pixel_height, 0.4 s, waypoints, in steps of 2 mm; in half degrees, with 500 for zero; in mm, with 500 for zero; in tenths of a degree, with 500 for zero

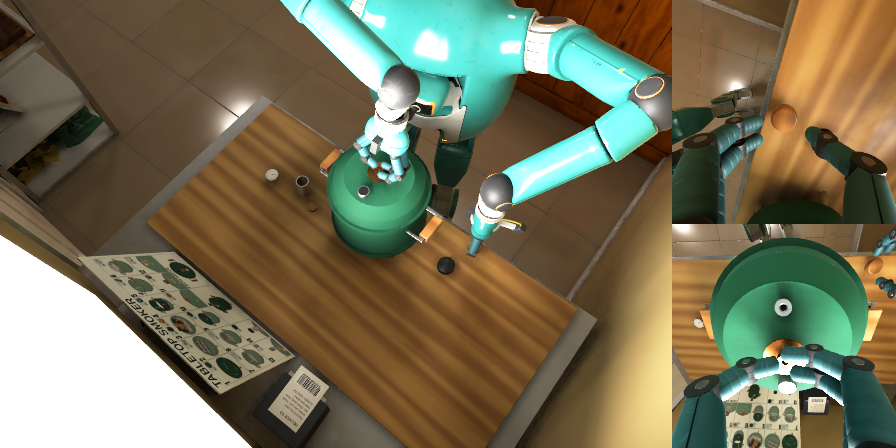R 29 935 560, -13 99 -9, 79 5 -61, 6, tips 0 -13 130, 12 5 129, -12 13 131. L 259 1153 493, -1 100 1, -42 0 -91, 46, tips 0 32 145, 12 -31 146, -12 -31 147. Base. Camera 2087, -6 90 42, 100 6 0

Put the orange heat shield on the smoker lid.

R378171573500500500494t500504497i500502501m500494497 L476238467500501500501t500501500i500500500m500500500 B500500500
